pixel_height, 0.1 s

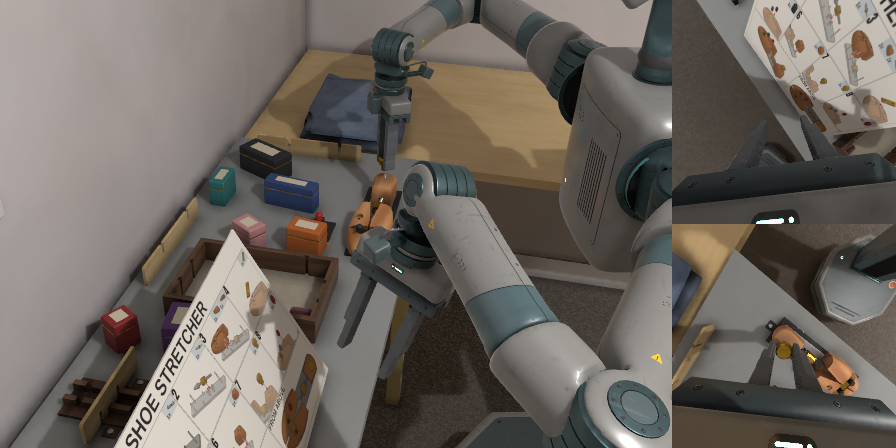R 127 807 1471, 0 100 0, 29 0 -96, 29. L 56 713 759, -29 95 -6, -77 -20 61, 60. Base. Camera 905, 1 55 83, 100 -2 0

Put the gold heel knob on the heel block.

R385160096500500500471 L366352192
